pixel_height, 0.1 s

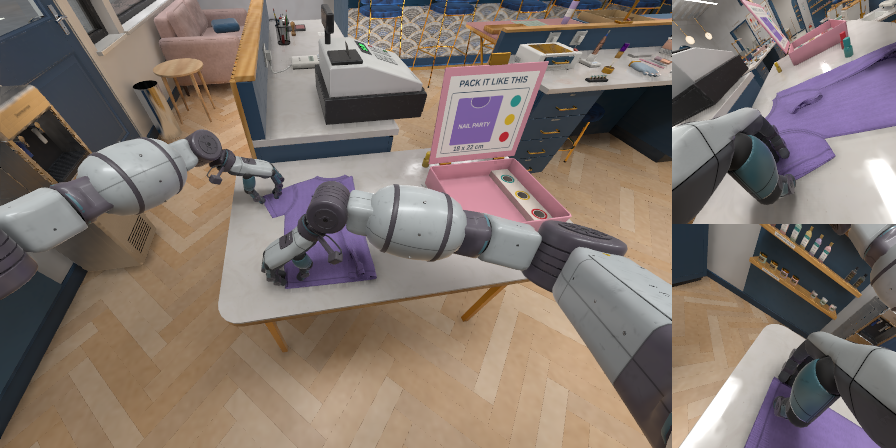R -115 602 326, 5 100 0, -99 5 -11, 27, tips 22 37 151, 30 84 153, 6 85 153. L -228 602 627, 8 100 1, -86 8 -50, 30, tips 22 -34 152, 30 -83 154, 6 -86 154. Base. Head -5 50. Camera 623, 0 77 64, 100 0 0

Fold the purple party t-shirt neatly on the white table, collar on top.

R293276017500500499493t500504500i500495499m500499500 L269195017501500498491t500493499i500504499m500504499 B500500500 E500500
